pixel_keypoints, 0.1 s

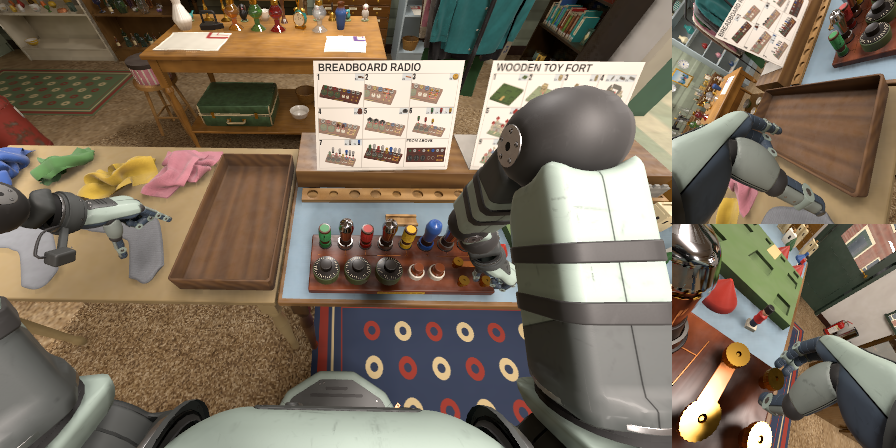R 371 140 627, -1 60 80, 96 22 -15, 33, tips 13 17 104, 20 62 105, 5 62 105, -8 34 55. L -376 22 505, 0 59 81, -52 69 -51, 61, tips 12 11 103, 13 -89 104, 5 -36 62, -9 -34 55. Base. Camera 1397, 1 -59 -80

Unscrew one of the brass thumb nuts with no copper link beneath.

R676547500639580499659587501t499501500i500499500m500498500r500500500 L266453500291540497329493503t500500500i500499500m500500500r500500500 B500500500
